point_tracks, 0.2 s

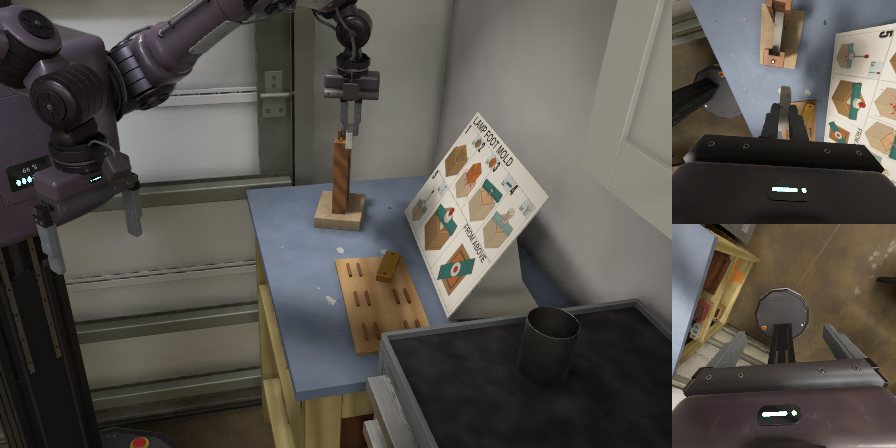R -323 27 861, -3 86 51, -60 39 -70, 110. L 30 -202 1348, -3 86 50, 100 6 -5, 13. Base. Camera 774, 3 -86 -51
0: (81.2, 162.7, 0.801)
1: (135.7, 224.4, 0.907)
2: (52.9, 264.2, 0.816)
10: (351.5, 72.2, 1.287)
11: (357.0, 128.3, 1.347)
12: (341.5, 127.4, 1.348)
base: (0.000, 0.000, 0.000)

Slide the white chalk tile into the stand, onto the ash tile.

0: (81.5, 162.5, 0.801)
1: (136.0, 224.3, 0.907)
2: (53.2, 264.0, 0.816)
10: (348.4, 64.8, 1.330)
11: (350.7, 119.4, 1.390)
12: (341.6, 118.7, 1.391)
